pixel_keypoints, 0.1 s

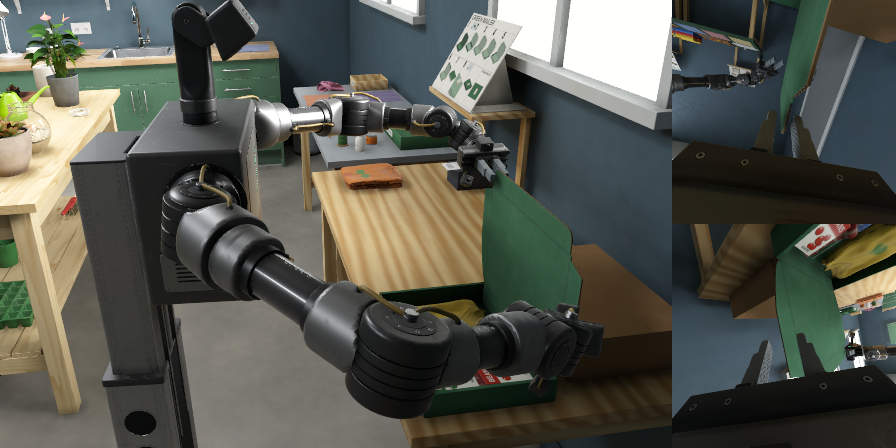R 394 175 1075, 41 5 91, -90 -16 41, 36. L 364 -109 1427, 16 52 -84, 99 -9 13, 21. Base. Camera 1658, -2 -91 -41

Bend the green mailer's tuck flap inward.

R724664500 L640393500667425499652429501 B500500500
